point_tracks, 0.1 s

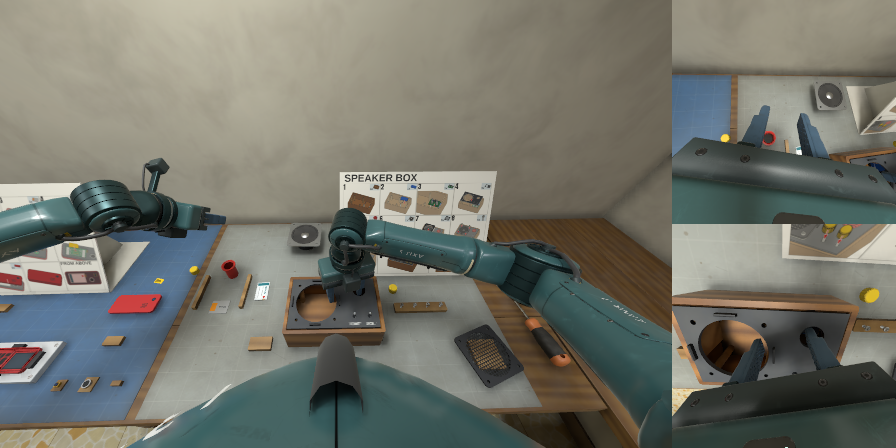R 21 164 534, 0 74 67, 96 -19 21, 58. L -296 -14 532, 18 6 98, 97 15 -19, 40. Base. Head 0 43. Camera 570, 0 -73 -68
0: (345.6, 260.3, 0.453)
1: (328.0, 296.2, 0.525)
2: (359.1, 287.8, 0.542)
10: (163.5, 211.9, 0.414)
11: (221.6, 219.1, 0.526)
12: (199.8, 215.4, 0.538)
base: (0.000, 0.000, 0.000)
head: (0.001, 0.751)

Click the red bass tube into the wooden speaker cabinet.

0: (352.4, 252.1, 0.434)
1: (332.3, 288.0, 0.511)
2: (364.1, 279.6, 0.528)
10: (164.7, 225.6, 0.425)
11: (223.6, 231.3, 0.536)
12: (197.2, 226.4, 0.550)
